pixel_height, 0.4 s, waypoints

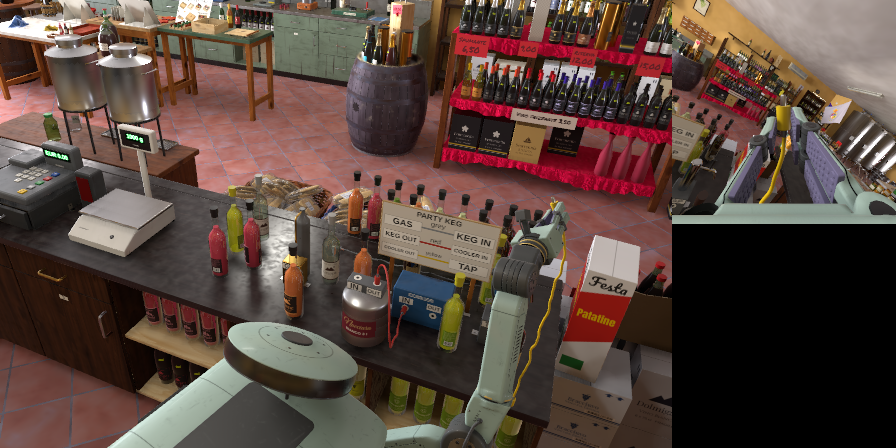R 509 603 1005, 58 -10 81, 65 -55 -53, 16. Base. Camera 1306, 2 54 84, 100 -3 0

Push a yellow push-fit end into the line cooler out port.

R554214705500500500484 B514494502
